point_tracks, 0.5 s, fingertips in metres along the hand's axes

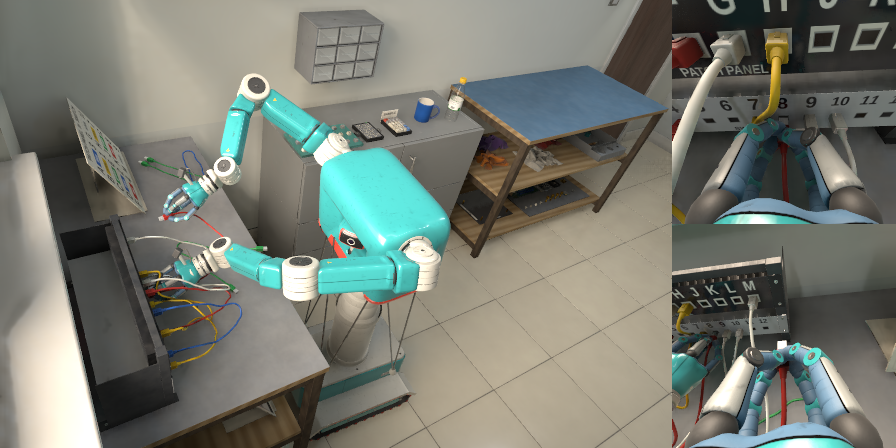R -495 -33 1431, -80 59 -11, -11 4 99, 3, tips 0 -2 120, 6 0 122, 0 14 122, -17 0 122. L -499 183 1332, -85 48 -21, -47 -88 -8, 1, tips 0 -1 120, 7 0 123, 0 -16 122, -15 0 122. Base. Camera 1164, 14 -74 -66
0: (201.1, 188.1, 1.445)
1: (166.6, 211.6, 1.420)
2: (168.3, 212.1, 1.443)
3 thumb: (0.000, -0.002, 0.120)
4 index: (0.006, 0.000, 0.122)
5 middle: (0.000, 0.014, 0.122)
6 ring: (-0.017, 0.000, 0.122)
10: (193.8, 267.8, 1.358)
11: (152.0, 286.0, 1.332)
12: (155.8, 292.8, 1.333)
13 thumb: (0.000, -0.001, 0.120)
14 index: (0.007, 0.000, 0.123)
15 middle: (0.000, -0.016, 0.122)
16 ring: (-0.015, 0.000, 0.122)
base: (0.000, 0.000, 0.000)

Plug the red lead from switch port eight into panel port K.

0: (201.1, 188.2, 1.445)
1: (166.6, 211.7, 1.421)
2: (168.2, 212.1, 1.441)
3 thumb: (0.000, 0.018, 0.103)
4 index: (-0.028, 0.000, 0.089)
5 middle: (0.000, -0.021, 0.092)
6 ring: (0.018, 0.000, 0.096)
10: (191.4, 268.3, 1.355)
11: (149.5, 286.8, 1.329)
12: (153.2, 293.1, 1.330)
13 thumb: (0.000, -0.022, 0.102)
14 index: (-0.028, 0.000, 0.089)
15 middle: (0.000, 0.019, 0.094)
16 ring: (0.019, 0.000, 0.094)
